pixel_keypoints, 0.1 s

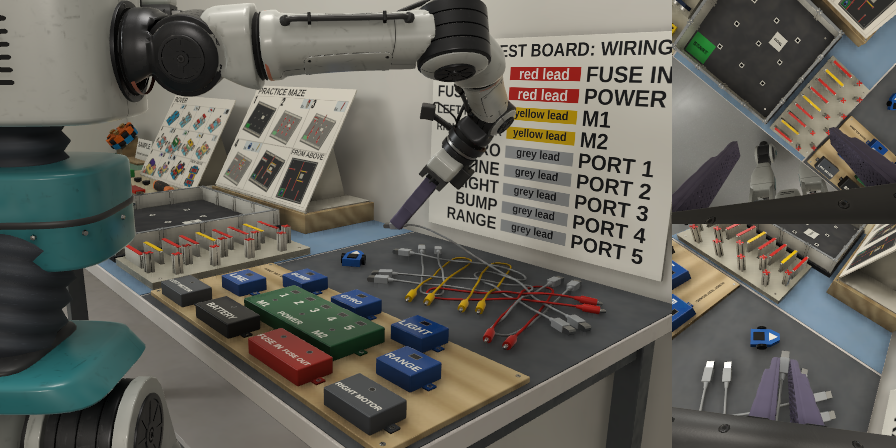R 121 -10 1147, -52 67 52, 43 -33 84, 13. L -353 -256 1137, 0 97 25, 100 1 -4, 128. Base. Camera 364, 0 -97 -25

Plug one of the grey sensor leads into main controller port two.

R598403481557480480557473472 L303190500 B500500500
